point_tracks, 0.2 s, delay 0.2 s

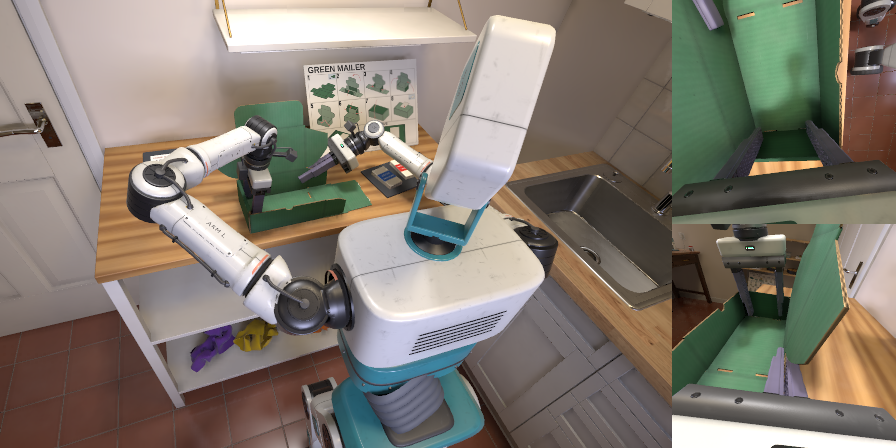R -103 -144 1141, -85 52 2, -39 -67 63, 3. L -239 -52 1047, -25 61 75, 36 78 -52, 80. Base. Camera 767, 9 -70 -71
0: (335.0, 155.7, 1.139)
1: (302.8, 178.3, 1.134)
2: (300.3, 174.0, 1.148)
10: (254.0, 174.3, 0.957)
11: (254.5, 218.3, 1.021)
12: (246.1, 191.5, 1.073)
base: (0.000, 0.000, 0.000)

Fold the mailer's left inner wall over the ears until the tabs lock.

0: (335.3, 155.8, 1.141)
1: (303.3, 178.4, 1.137)
2: (301.0, 174.5, 1.150)
10: (255.7, 173.2, 0.921)
11: (252.8, 210.3, 1.012)
12: (244.6, 178.5, 1.038)
